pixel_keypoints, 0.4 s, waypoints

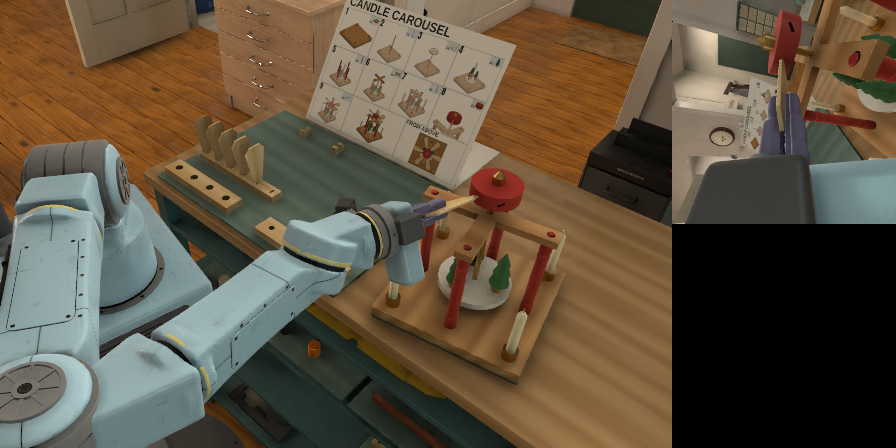R 134 -20 762, 82 -30 48, 22 95 23, 2. Base. Camera 710, 1 -76 -65

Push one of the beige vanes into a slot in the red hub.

R533515505603465505605483504
